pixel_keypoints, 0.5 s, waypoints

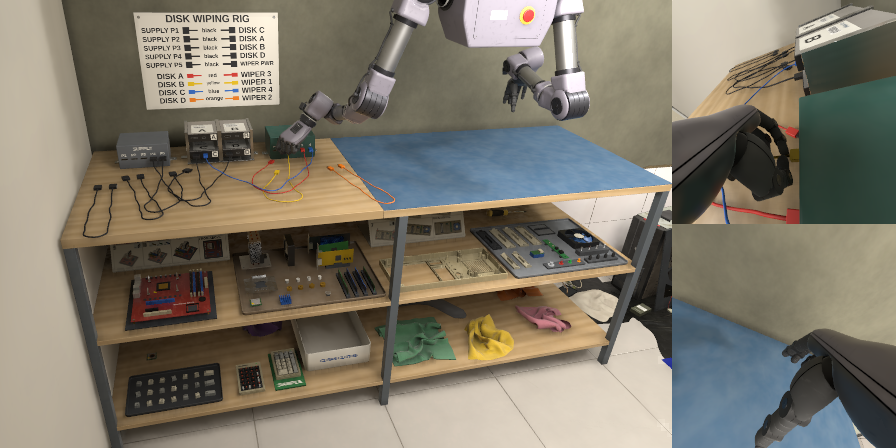R 679 -464 2066, -3 88 48, 9 -47 88, 96, tips 15 -12 123, 26 105 124, 5 106 125, -16 106 122, -40 102 103. L -177 -255 1956, -15 76 63, 78 -30 55, 0, tips 16 -41 108, 22 -55 109, 5 -44 67, -12 -41 60, -27 -39 54. Base. Camera 736, 3 -88 -47

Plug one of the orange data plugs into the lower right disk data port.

R678275500 L454353499455395500448398497t500509500i500495500m500500507r500501506l500500504
